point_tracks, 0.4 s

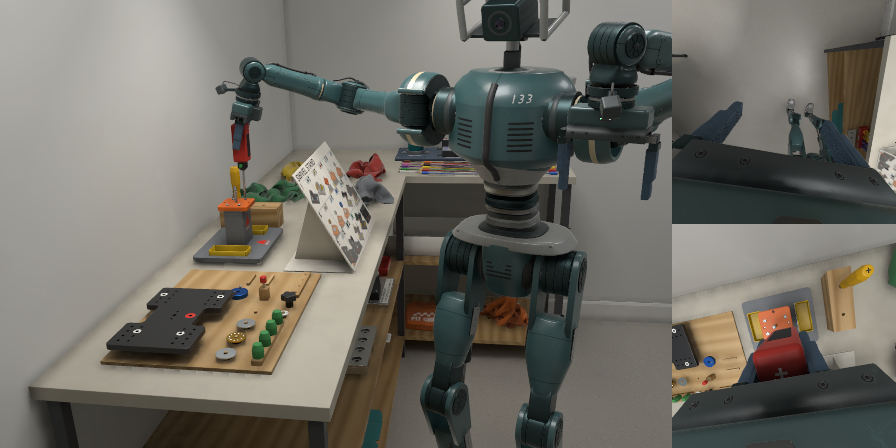R -273 -228 1847, -22 91 35, 16 -32 93, 42. L 408 -58 996, 4 95 32, -81 -15 56, 110. Base. Camera 673, -4 -95 -32
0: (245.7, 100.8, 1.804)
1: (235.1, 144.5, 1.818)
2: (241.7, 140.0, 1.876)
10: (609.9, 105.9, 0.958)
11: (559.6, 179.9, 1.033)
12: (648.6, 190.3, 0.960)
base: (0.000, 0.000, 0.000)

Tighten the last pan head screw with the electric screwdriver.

0: (245.0, 104.0, 1.808)
1: (235.4, 147.4, 1.826)
2: (241.0, 143.5, 1.874)
10: (608.3, 105.7, 0.958)
11: (558.4, 179.7, 1.033)
12: (647.3, 190.0, 0.960)
